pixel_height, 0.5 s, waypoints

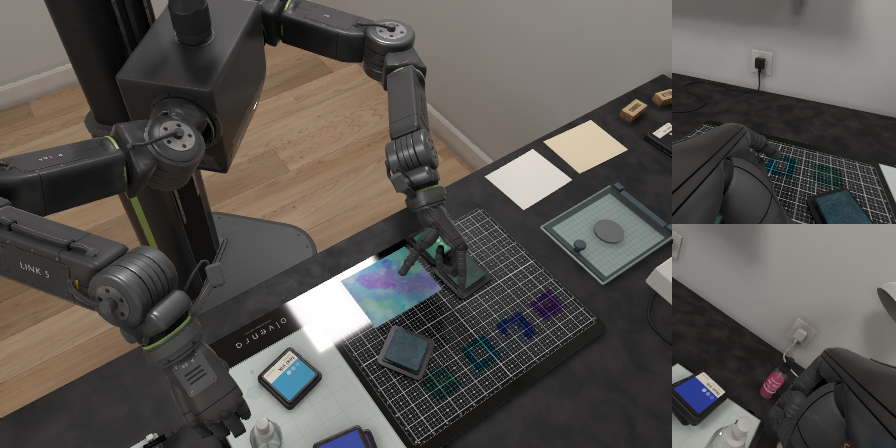R -108 672 244, 24 97 -5, 53 -17 -83, 0, tips 18 37 68, 15 40 104, 5 37 63, -8 34 56, -19 33 50. L 153 765 489, -31 68 -67, -91 0 42, 58, tips 13 8 104, 13 -87 104, 6 -37 63, -8 -34 55, -18 -33 50. Camera 863, 0 79 62, 100 0 0

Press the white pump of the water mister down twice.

R193412226500500500500t501501501i500501500m500500500r500500500l500500501 L431280097500500500499t500500500i500501501m500500500r500500500l500500499
